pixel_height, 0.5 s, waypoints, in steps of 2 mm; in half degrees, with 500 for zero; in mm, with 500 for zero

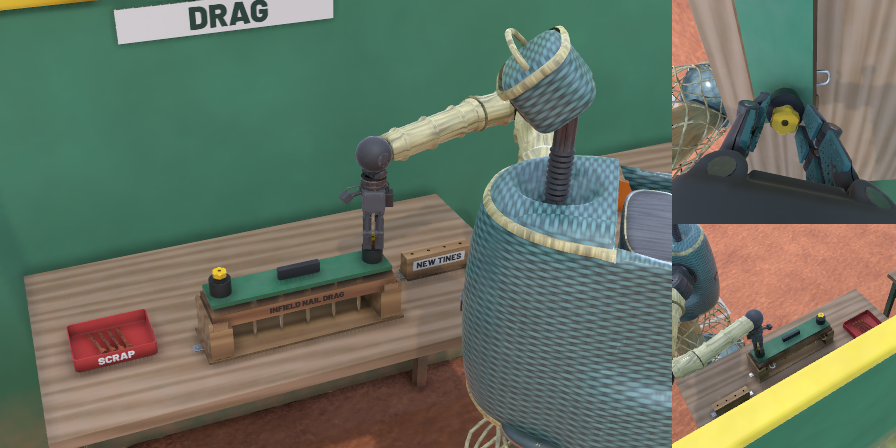R 89 1136 1864, 1 100 0, 2 0 100, 44. Camera 2116, 0 51 86, 100 0 0

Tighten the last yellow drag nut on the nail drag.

R372235490500570500456
